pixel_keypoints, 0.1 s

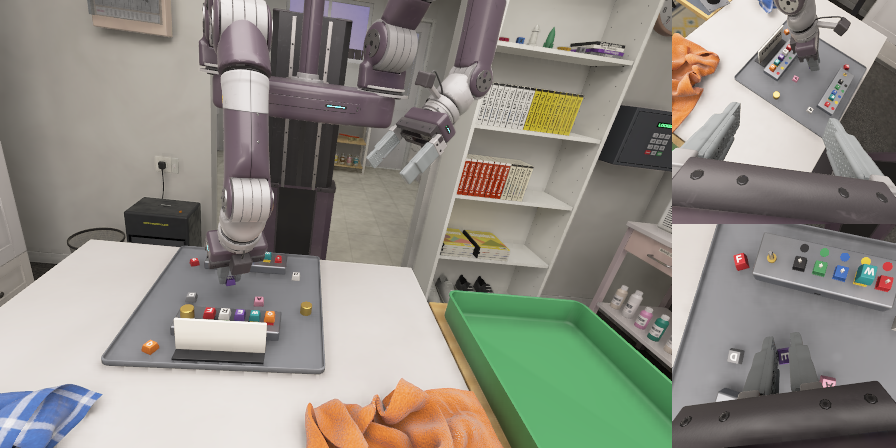R -207 97 690, -34 59 73, 87 -10 49, 17. L 101 -107 658, -68 73 -6, -49 -39 78, 94. Base. Camera 433, 13 -91 -39

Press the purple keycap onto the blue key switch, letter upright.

R399517506390568519400567503 B500500500
